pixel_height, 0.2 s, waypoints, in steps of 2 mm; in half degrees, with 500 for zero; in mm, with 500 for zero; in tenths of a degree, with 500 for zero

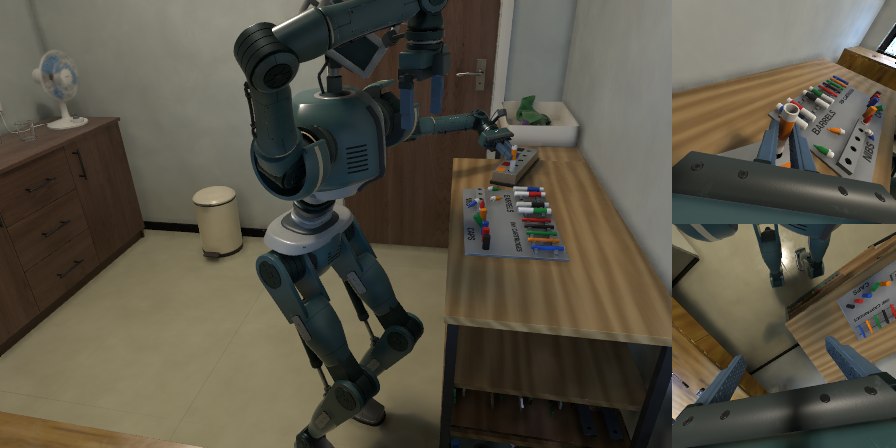R 152 247 928, 0 100 0, 58 0 82, 110. L 575 583 1600, 38 38 -84, -91 0 -41, 16. Base. Camera 1486, -2 45 89, 100 5 0

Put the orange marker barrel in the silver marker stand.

R421113620 L510154452501500500484 B500500500
